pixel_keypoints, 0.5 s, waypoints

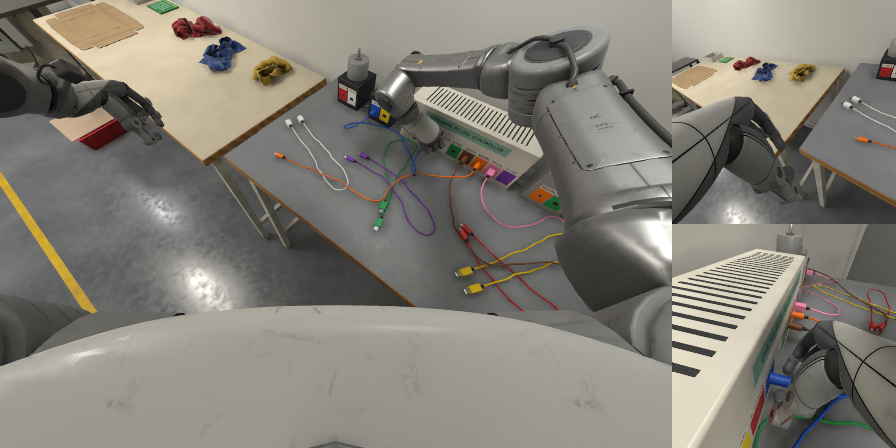R 304 -268 746, 32 11 94, 72 62 -32, 13, tips 16 30 122, 18 71 123, 7 47 80, -11 44 71. L -388 -205 494, 33 36 87, 26 85 -45, 13, tips 16 -30 122, 18 -71 124, 6 -47 80, -11 -43 71. Base. Head 0 62. Camera 1390, 0 -47 -88

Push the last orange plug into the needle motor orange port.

R589342399583372413590377416t500500500i499500500m500500500r500500500 L255286500324370497325352503t500501500i500501500m500500500r500500500 B500500500
